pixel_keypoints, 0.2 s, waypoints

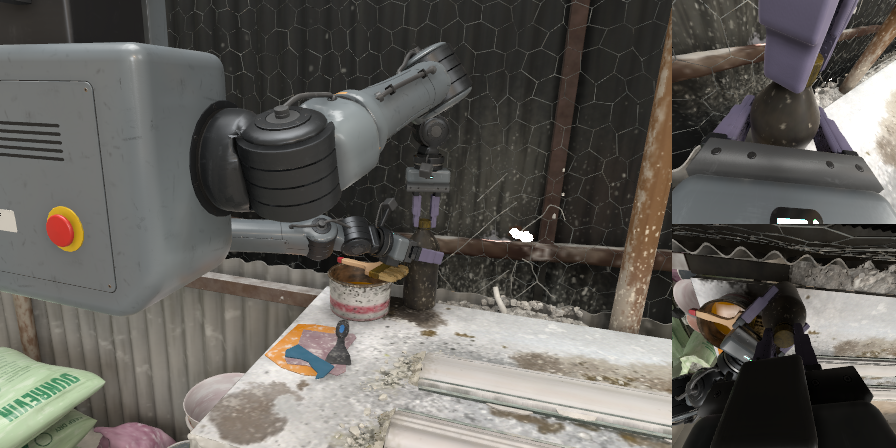R 206 -7 1098, -2 96 26, 100 3 -5, 29. L 213 67 1122, 84 20 51, 46 25 -85, 79. Base. Camera 498, 2 -96 -27

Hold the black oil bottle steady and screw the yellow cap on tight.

R590420500578495508595498494 L549527499600549502576532497 B500500500
